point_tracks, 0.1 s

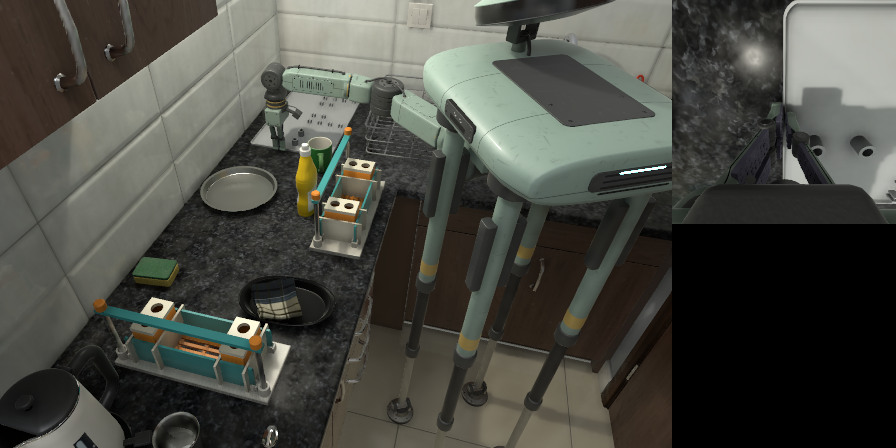R -193 -275 1671, 0 76 65, 28 -62 73, 3. Base. Camera 907, 0 -76 -65
0: (276.2, 111.9, 1.593)
1: (277.9, 145.3, 1.663)
2: (280.2, 141.9, 1.679)
base: (0.000, 0.000, 0.000)

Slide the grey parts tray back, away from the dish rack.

0: (273.5, 111.4, 1.596)
1: (275.3, 144.3, 1.667)
2: (277.3, 141.3, 1.682)
